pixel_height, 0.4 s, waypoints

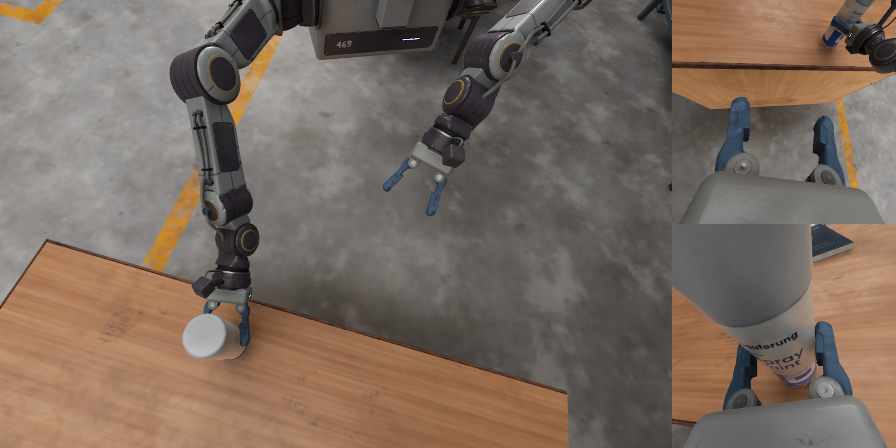R -151 637 48, -10 34 -93, -99 0 10, 65. L 176 499 275, -38 69 -62, -85 0 52, 72. Base. Camera 742, 8 91 40, 100 -9 0

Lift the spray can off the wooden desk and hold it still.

R273303115499477500491 L409196243 B500500500
